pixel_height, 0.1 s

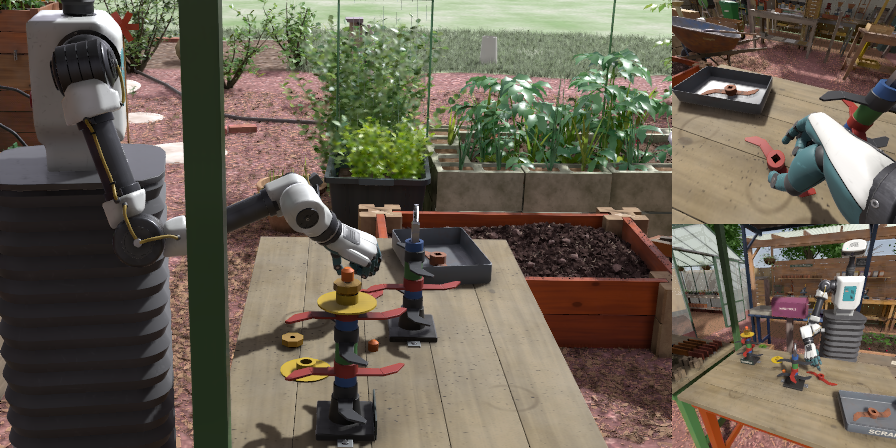R 51 711 1888, 1 87 50, 100 0 -1, 30, tips 15 15 124, 15 78 125, 6 43 74, -10 40 66, -21 39 59. Base. Camera 788, 0 31 95, 100 -1 0

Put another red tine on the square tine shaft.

R356273065500498500501t500500500i500500500m500500500r500500500l500500499 B500500500
